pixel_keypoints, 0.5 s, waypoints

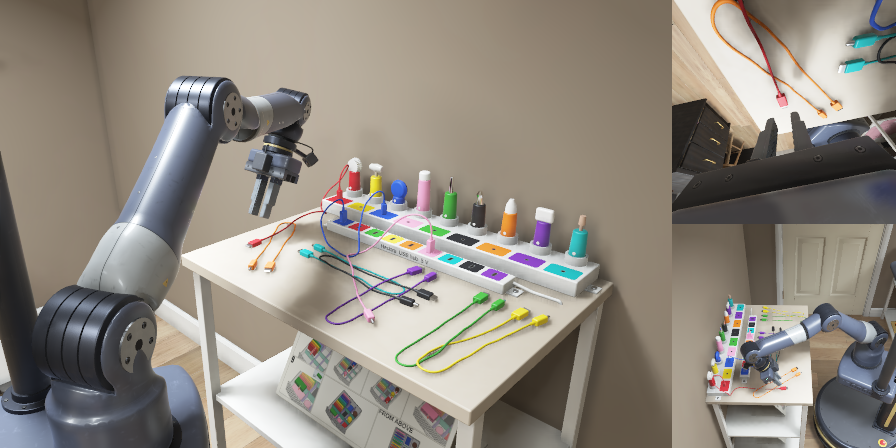R -156 -27 1175, -28 96 -1, 78 22 -58, 22. Base. Camera 481, 0 -93 -37

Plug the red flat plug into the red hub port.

R437436507414515507428521507 B500500500
